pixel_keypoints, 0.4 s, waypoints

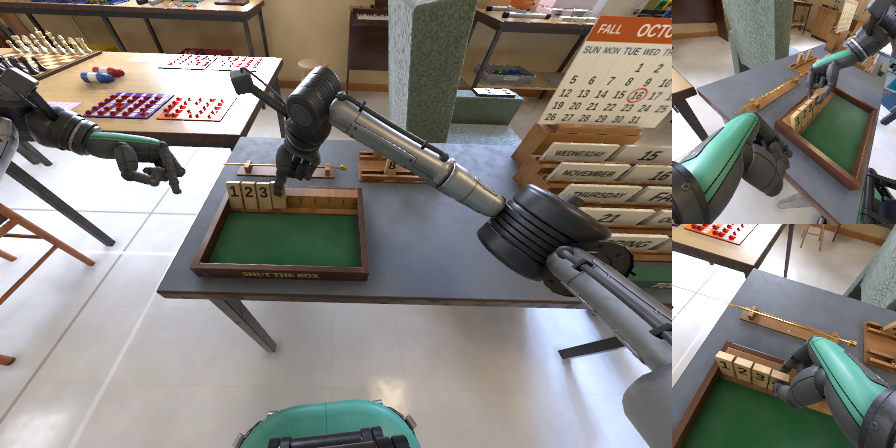R -120 -80 478, -43 75 50, 6 -53 85, 4, tips 15 32 124, 16 58 126, 7 45 63, -10 43 56, -22 42 51. L -316 -68 437, 50 83 24, -58 53 -62, 0, tips 21 -44 81, 18 -48 125, 6 -43 74, -10 -40 66, -22 -39 60. Base. Head -5 33. Camera 387, 3 -63 -77

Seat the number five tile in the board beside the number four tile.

R482325500458414488462406510t500492500i499510500m500499505r500498504l500498504 L293361499333450499343443500t500500500i500500500m500500500r500500500l500500500 B500500500
